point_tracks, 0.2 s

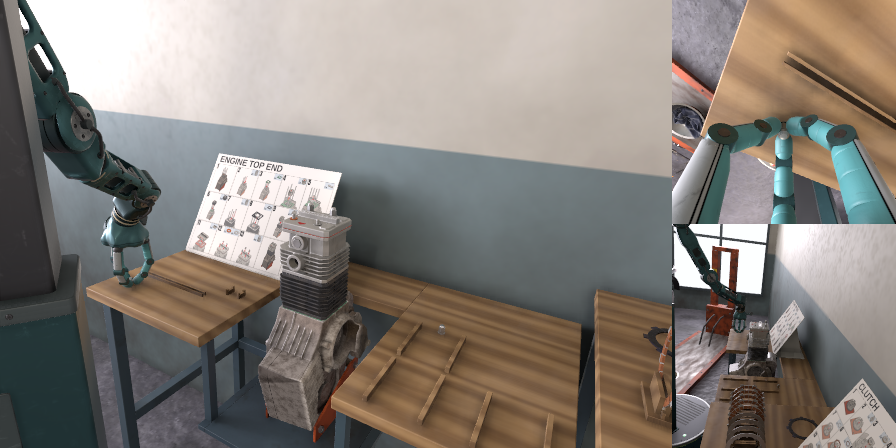R -487 131 1011, -4 95 31, 86 19 -46, 8, tips 0 -12 151, 10 6 152, -10 6 152. Base. Camera 485, 4 -95 -32
0: (124.1, 230.7, 0.974)
1: (126.0, 277.0, 1.017)
2: (133.4, 279.9, 1.005)
3: (0.000, -0.012, 0.151)
4: (0.010, 0.006, 0.152)
5: (-0.010, 0.006, 0.152)
base: (0.000, 0.000, 0.000)

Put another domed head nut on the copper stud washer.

0: (122.9, 223.8, 0.969)
1: (125.8, 271.0, 1.011)
2: (131.2, 273.1, 1.002)
3: (0.000, -0.006, 0.149)
4: (0.001, 0.000, 0.146)
5: (-0.001, 0.000, 0.146)
